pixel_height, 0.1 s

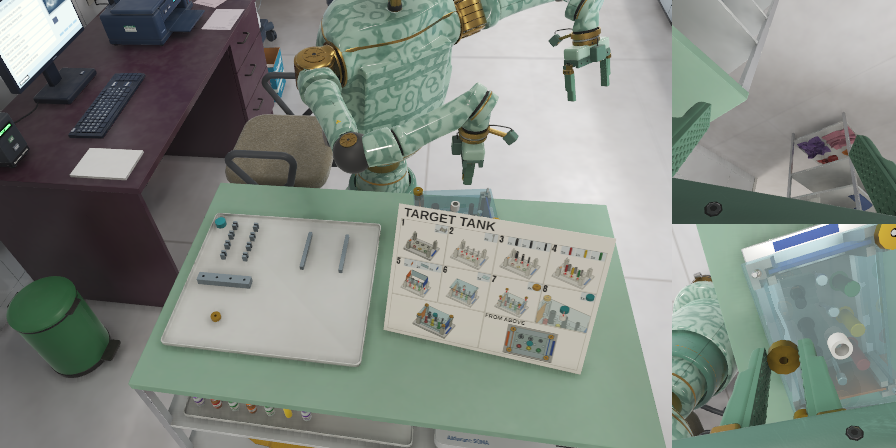R 253 893 976, 0 100 0, -9 0 -100, 24. L 602 825 1209, 19 92 -34, 87 0 49, 110. Base. Camera 1056, -6 73 68, 100 8 0

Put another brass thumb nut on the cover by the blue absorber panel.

R475173163500489500476 L588088231 B500500500
